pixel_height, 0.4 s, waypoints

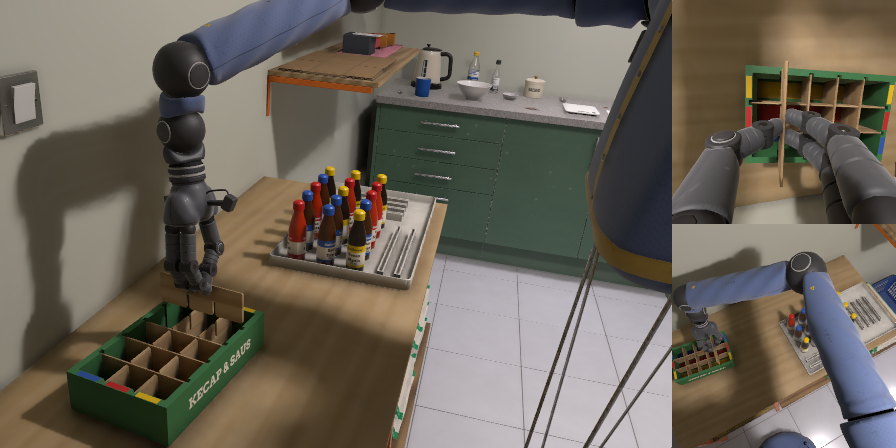R -200 517 922, 13 98 -15, -39 -8 -92, 0, tips 0 -11 176, 15 9 177, -15 9 177. Base. Camera 663, 3 39 92, 100 -7 0

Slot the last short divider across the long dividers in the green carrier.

R200291125500500500500t500525485i500479490m500479490 B500500500
